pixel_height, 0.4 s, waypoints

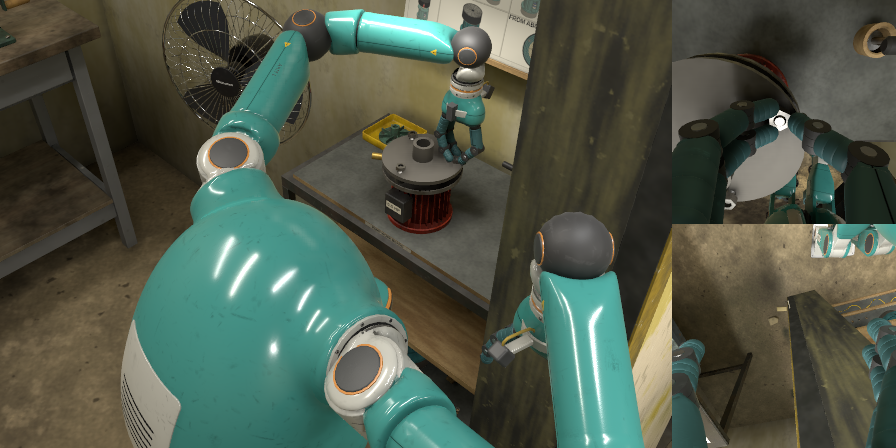R 217 724 508, 0 100 0, -53 0 85, 126, tips 0 -75 146, 12 74 147, -12 74 147. L 217 848 1152, -1 100 0, 66 1 -75, 7, tips 0 12 145, 12 -12 146, -12 -12 146. Base. Camera 1024, -2 66 75, 100 3 0

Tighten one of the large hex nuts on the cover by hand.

R535390301 L456156175498602500493t500494497i500506498m500505498 B500500500
